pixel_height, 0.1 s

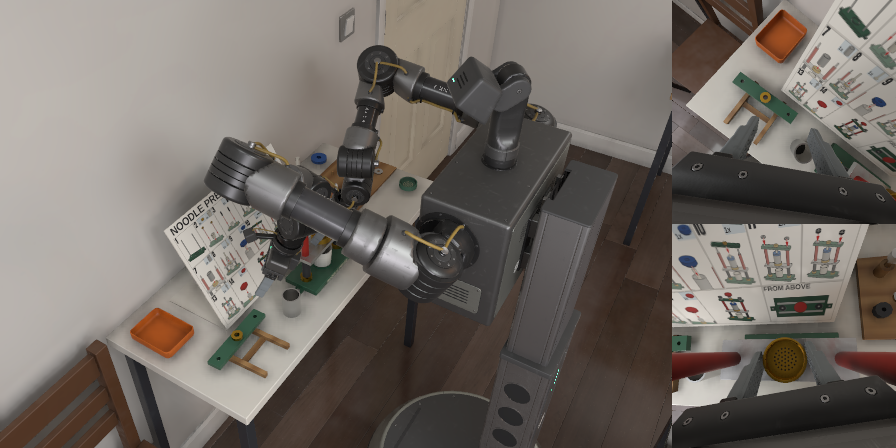R -48 1202 1343, -45 88 17, 35 0 94, 56. L -173 1140 1112, -43 90 5, 11 0 99, 68. Base. Camera 1322, 0 66 75, 100 1 0

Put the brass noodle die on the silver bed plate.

R319232120500500500513 L269276171500507500500 B500500500
